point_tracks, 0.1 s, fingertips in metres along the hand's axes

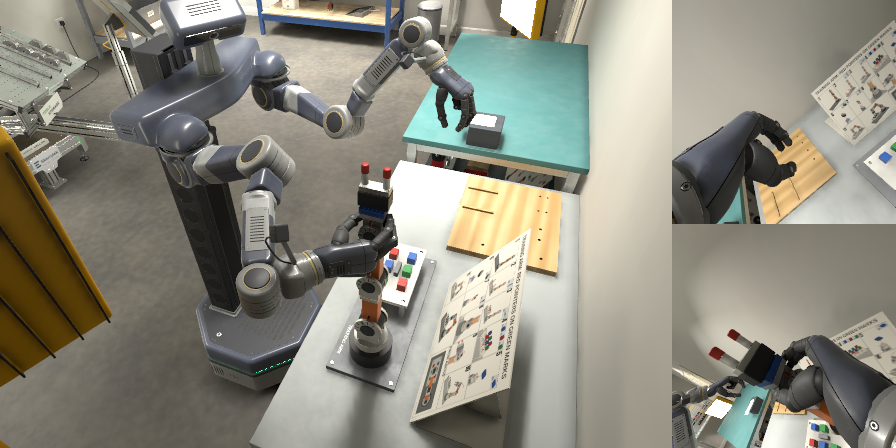R 64 -8 788, 39 -62 68, 92 23 -31, 32, tips 15 27 124, 24 76 125, 7 72 125, -9 40 60, -21 40 55. L 292 -251 1106, 9 81 58, -82 -27 50, 23, tips 15 -28 125, 24 -66 126, 7 -66 126, -10 -40 66, -21 -39 59. Base. Camera 972, -3 -74 -67
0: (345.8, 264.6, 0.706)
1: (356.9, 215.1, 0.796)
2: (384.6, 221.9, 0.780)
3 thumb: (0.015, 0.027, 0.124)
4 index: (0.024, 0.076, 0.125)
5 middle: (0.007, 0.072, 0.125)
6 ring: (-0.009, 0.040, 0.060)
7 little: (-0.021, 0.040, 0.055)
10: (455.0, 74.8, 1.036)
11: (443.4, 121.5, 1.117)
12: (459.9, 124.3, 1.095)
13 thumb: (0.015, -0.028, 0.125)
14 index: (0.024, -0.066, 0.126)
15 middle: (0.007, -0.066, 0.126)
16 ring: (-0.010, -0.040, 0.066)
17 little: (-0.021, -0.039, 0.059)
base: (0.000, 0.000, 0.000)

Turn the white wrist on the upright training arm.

0: (337.8, 262.2, 0.711)
1: (361.0, 215.4, 0.795)
2: (379.6, 221.6, 0.781)
3 thumb: (0.018, 0.053, 0.115)
4 index: (0.023, 0.062, 0.123)
5 middle: (0.006, 0.059, 0.120)
6 ring: (-0.009, 0.041, 0.057)
7 little: (-0.021, 0.041, 0.053)
10: (454.9, 74.8, 1.036)
11: (443.3, 121.5, 1.116)
12: (459.8, 124.2, 1.095)
